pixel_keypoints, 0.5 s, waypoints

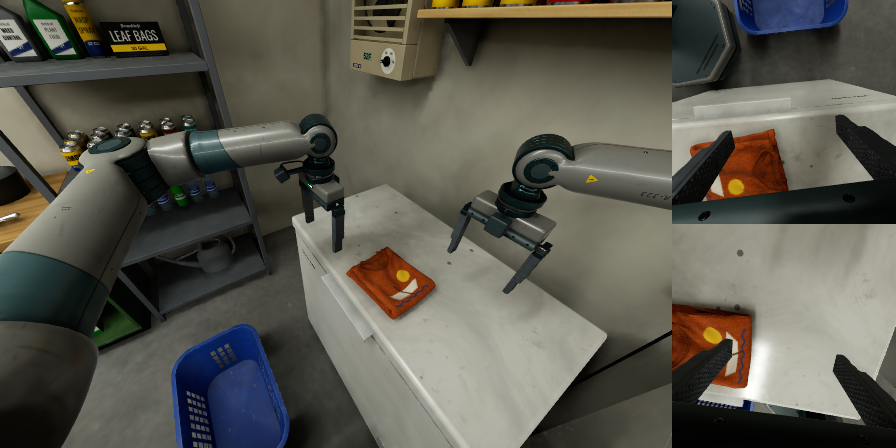R 328 96 556, 0 76 65, 56 54 -63, 128. L -36 21 653, 1 76 65, -56 -54 63, 128. Base. Head 9 40. Camera 630, 0 -76 -65

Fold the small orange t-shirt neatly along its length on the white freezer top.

R717542361649567391724644368 L470457458460493466489540460 B500500500 E500500
